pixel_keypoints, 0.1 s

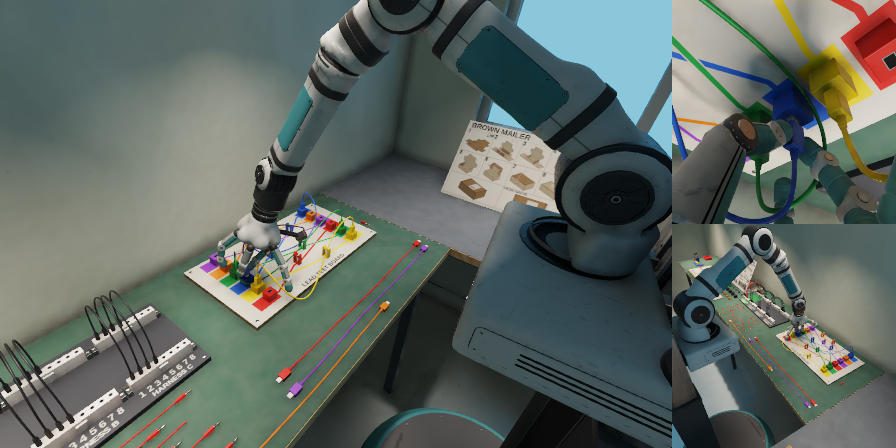R -212 104 834, -35 81 47, -65 15 -74, 39, tips 0 -4 144, 110 -36 130, 4 21 150, -34 47 147, -112 -36 129. Base. Camera 1367, 7 -84 -54

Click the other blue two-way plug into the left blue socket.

R425504501420560495405566508t500510494i501500499m494476489r500500500l500500500 B500500500
